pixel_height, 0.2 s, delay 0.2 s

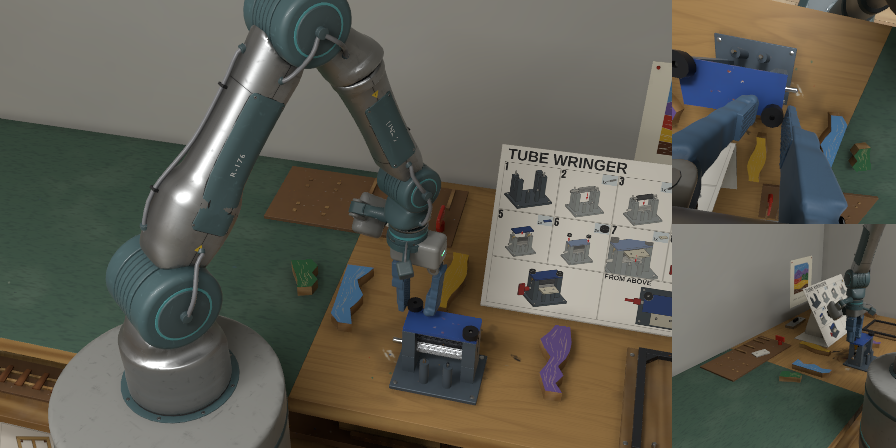R 85 1113 1206, 0 100 0, -91 0 41, 33. Base. Camera 1238, -2 62 79, 100 3 0

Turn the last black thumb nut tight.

R407306124500396500500
